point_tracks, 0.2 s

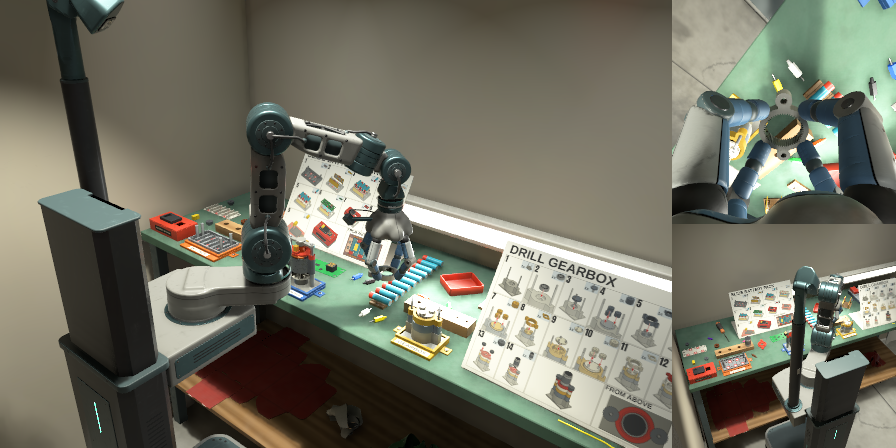R 123 109 1328, -2 91 41, 65 -31 70, 51, tips 0 -35 157, 34 0 157, 0 35 157, -36 0 157. Base. Camera 791, 1 -91 -41
0: (388.1, 223.0, 1.279)
1: (376.6, 273.0, 1.304)
2: (393.5, 262.5, 1.353)
3: (0.000, -0.035, 0.157)
4: (0.034, 0.000, 0.157)
5: (0.000, 0.035, 0.157)
6: (-0.036, 0.000, 0.157)
base: (0.000, 0.000, 0.000)

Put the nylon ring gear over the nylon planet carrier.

0: (403.2, 224.2, 1.244)
1: (390.7, 273.1, 1.280)
2: (408.6, 266.9, 1.308)
3: (0.000, -0.024, 0.154)
4: (0.019, 0.000, 0.151)
5: (0.000, 0.020, 0.152)
6: (-0.020, 0.000, 0.152)
